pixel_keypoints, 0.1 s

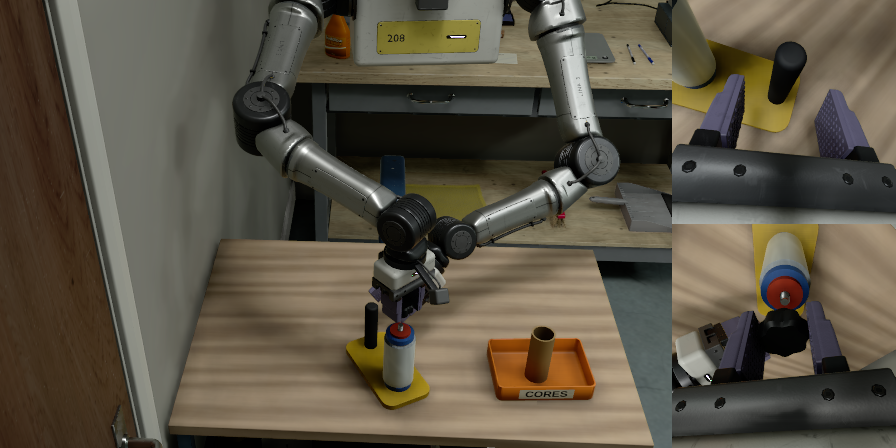R 113 138 1426, 0 81 58, -77 37 -52, 38. L 100 148 1582, -70 71 -10, -57 -48 67, 62. Base. Camera 2004, -1 -81 -58

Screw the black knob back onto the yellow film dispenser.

R567550508574623506552641509 L587562500532614498556646501 B500500500
